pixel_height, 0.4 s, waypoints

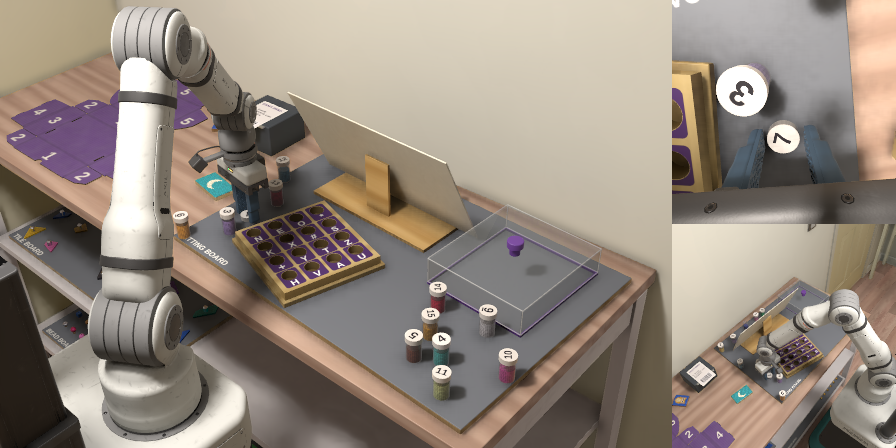R -227 969 1413, 0 100 -1, -61 1 79, 35. Base. Camera 996, -3 58 81, 100 5 0

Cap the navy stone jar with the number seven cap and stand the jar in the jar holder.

R247212024501500501500 B500500500
